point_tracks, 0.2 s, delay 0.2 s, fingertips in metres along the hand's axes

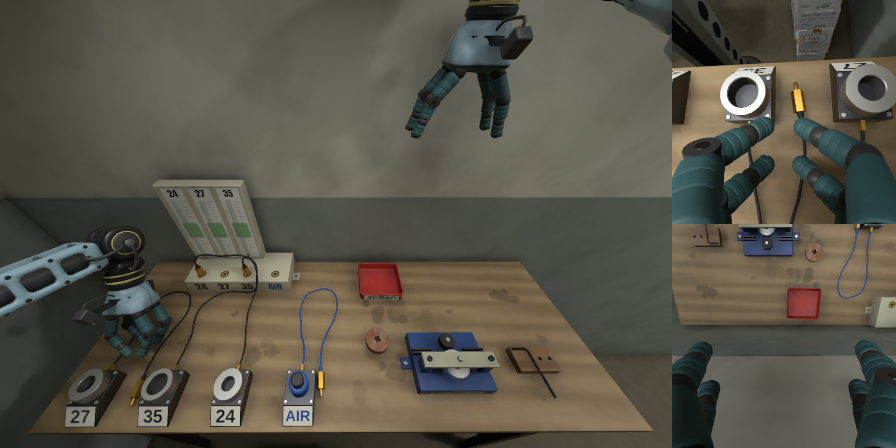R 199 -166 380, 0 76 66, -100 1 -1, 112, tips 19 -66 131, 19 66 131, -19 66 131, -19 -66 131. L -404 252 470, 8 98 17, -99 7 7, 15, tips 18 15 131, 19 -16 131, -19 -16 131, -19 15 131. Base. Camera 581, 0 -75 -66
0: (482.7, 32.2, 0.302)
1: (490.7, 124.9, 0.381)
2: (413.5, 125.2, 0.380)
3 thumb: (0.019, -0.066, 0.131)
4 index: (0.019, 0.066, 0.131)
5 middle: (-0.019, 0.066, 0.131)
6 ring: (-0.019, -0.066, 0.131)
10: (128.4, 289.9, 0.449)
11: (134.5, 343.4, 0.471)
12: (150.0, 342.8, 0.469)
13 thumb: (0.018, 0.015, 0.131)
14 index: (0.019, -0.016, 0.131)
15 middle: (-0.019, -0.016, 0.131)
16 ring: (-0.019, 0.015, 0.131)
base: (0.000, 0.000, 0.000)

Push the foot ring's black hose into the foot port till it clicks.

0: (482.6, 32.3, 0.302)
1: (490.6, 125.0, 0.381)
2: (413.5, 125.2, 0.380)
10: (128.2, 301.5, 0.469)
11: (122.1, 361.3, 0.462)
12: (140.6, 358.7, 0.465)
13 thumb: (0.018, 0.016, 0.131)
14 index: (0.019, -0.015, 0.132)
16 ring: (-0.019, 0.016, 0.131)
